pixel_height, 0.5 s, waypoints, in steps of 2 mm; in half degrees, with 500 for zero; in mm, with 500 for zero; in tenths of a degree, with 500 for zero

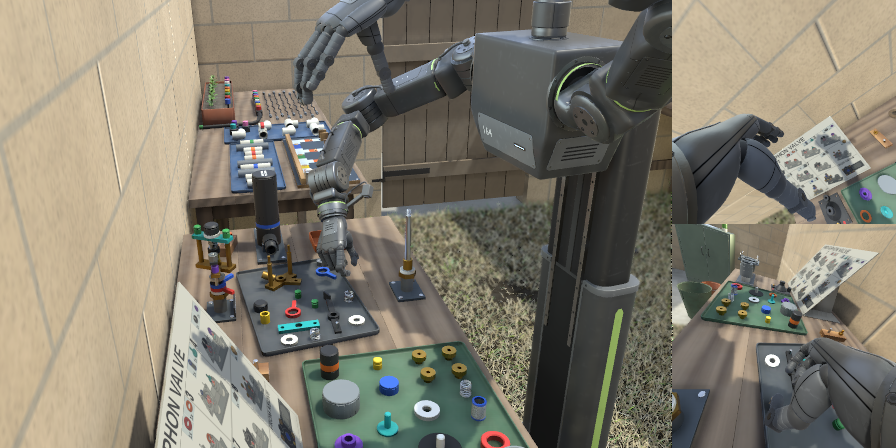R 17 600 1112, 36 93 -11, -31 1 -95, 19, tips 14 18 90, 14 62 91, 5 37 62, -9 34 56, -18 33 50. L 8 139 684, 0 100 0, 96 0 28, 81, tips 13 10 103, 18 -89 104, 3 -90 105, -11 -90 102, -24 -88 86. Base. Camera 1522, -1 40 91, 100 3 0

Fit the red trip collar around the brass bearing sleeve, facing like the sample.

R316283453499582500501t500500501i500500500m500501500r500500500l500500500 L346088691500500500500 B500500500
